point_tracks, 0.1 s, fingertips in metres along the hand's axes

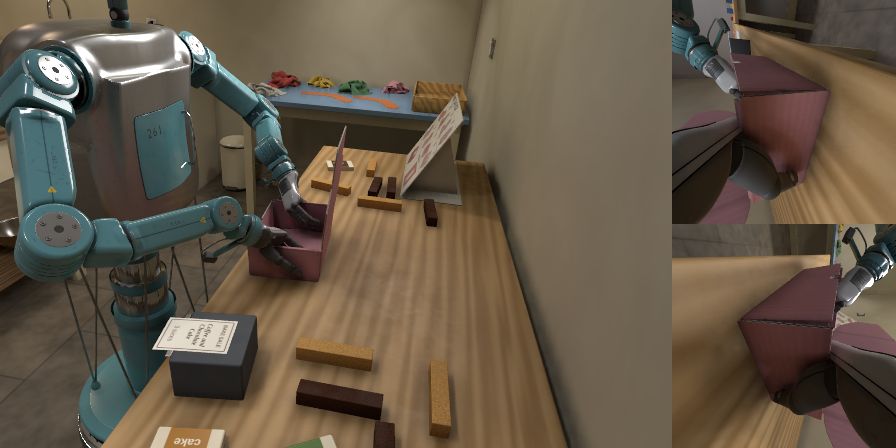R -84 104 993, 63 77 12, 28 -36 89, 4, tips 12 45 123, 21 63 123, 5 65 123. L -56 -7 1199, 68 64 35, 5 -51 86, 7, tips 14 -37 123, 21 -61 124, 4 -58 124. Base. Camera 576, 5 -89 -46
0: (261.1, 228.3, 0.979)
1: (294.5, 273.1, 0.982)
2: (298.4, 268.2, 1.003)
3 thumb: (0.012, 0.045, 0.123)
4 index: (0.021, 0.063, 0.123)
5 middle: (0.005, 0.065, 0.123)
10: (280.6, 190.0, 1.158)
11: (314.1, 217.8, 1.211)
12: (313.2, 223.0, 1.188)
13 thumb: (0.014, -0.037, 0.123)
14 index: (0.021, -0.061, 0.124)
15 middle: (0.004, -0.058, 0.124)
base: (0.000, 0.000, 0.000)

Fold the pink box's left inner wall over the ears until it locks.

0: (260.1, 232.4, 0.979)
1: (295.1, 275.7, 0.984)
2: (298.3, 271.4, 1.002)
3 thumb: (0.020, 0.077, 0.104)
4 index: (0.020, 0.050, 0.119)
5 middle: (0.005, 0.056, 0.120)
10: (281.0, 195.3, 1.164)
11: (314.1, 223.4, 1.214)
12: (313.4, 227.4, 1.196)
13 thumb: (0.016, -0.046, 0.120)
14 index: (0.021, -0.060, 0.123)
15 middle: (0.004, -0.053, 0.123)
